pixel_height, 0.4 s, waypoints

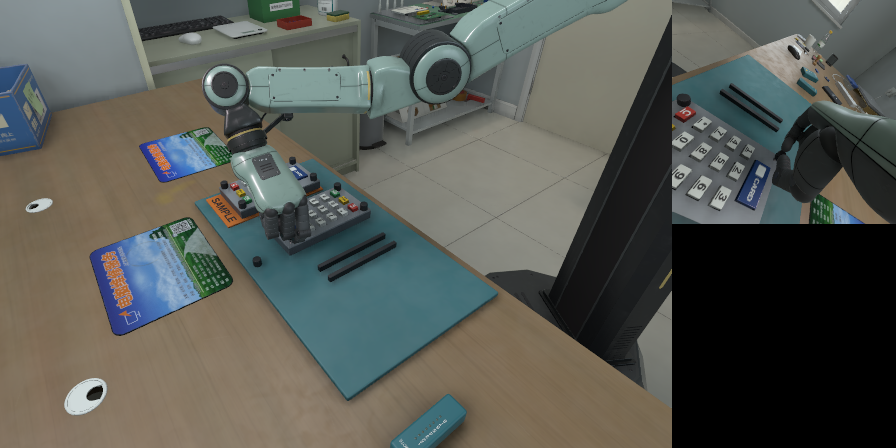R -97 470 562, 0 100 0, 56 0 -83, 1, tips 22 41 128, 25 69 131, 8 53 77, -13 50 68. Base. Camera 522, -2 62 78, 100 2 0

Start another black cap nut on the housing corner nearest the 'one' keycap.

R288238043500500500499t500504498i500497498m500500500r500500500 B500500500
